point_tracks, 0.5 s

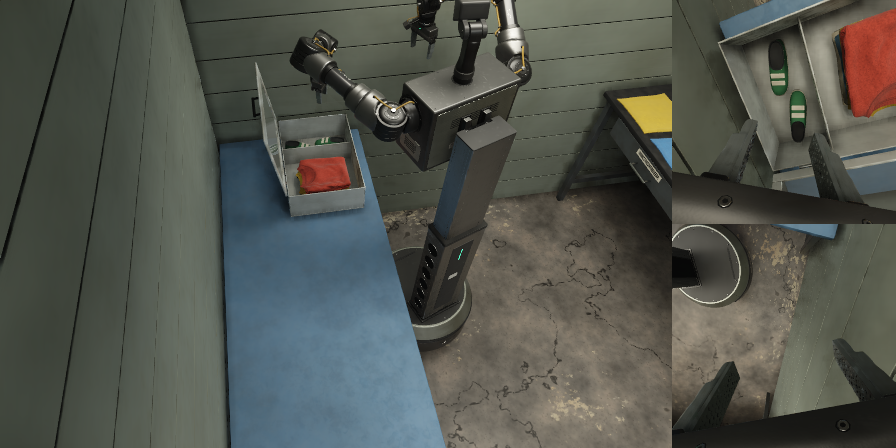R 355 -727 2118, 0 60 80, -57 -66 49, 91. L -61 -553 2196, 0 53 85, -37 79 -49, 51. Base. Camera 1772, 0 -60 -80
0: (424.4, 22.4, 2.022)
1: (429.0, 55.4, 2.091)
2: (411.6, 42.3, 2.145)
10: (320.3, 73.5, 2.094)
11: (317.8, 100.6, 2.178)
12: (324.2, 89.7, 2.213)
base: (0.000, 0.000, 0.000)

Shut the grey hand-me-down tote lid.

0: (424.4, 22.3, 2.022)
1: (429.1, 55.3, 2.091)
2: (411.6, 42.3, 2.146)
10: (306.2, 66.0, 2.006)
11: (303.5, 92.5, 2.100)
12: (313.5, 82.4, 2.124)
